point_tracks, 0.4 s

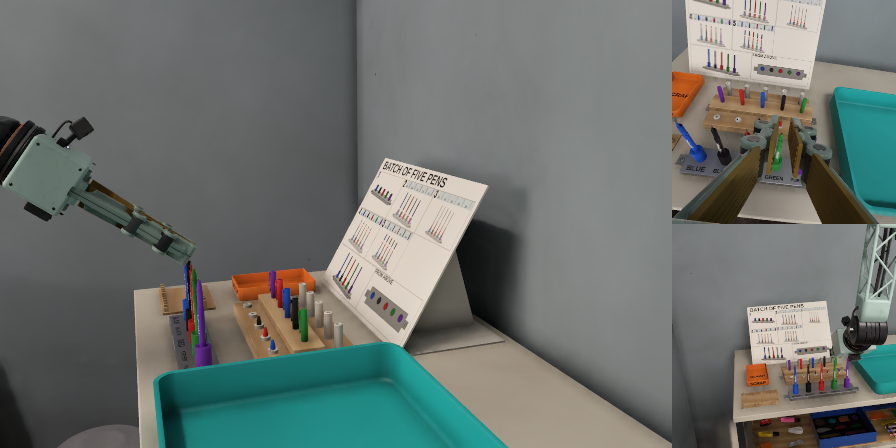R -237 33 968, 78 52 35, 29 19 -94, 15. Camera 1223, -1 -98 -21
0: (103.4, 202.3, 0.926)
1: (175.2, 242.9, 0.984)
2: (176.7, 248.1, 0.952)

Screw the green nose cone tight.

0: (126.7, 177.4, 0.927)
1: (180.0, 237.4, 0.984)
2: (182.0, 242.4, 0.951)
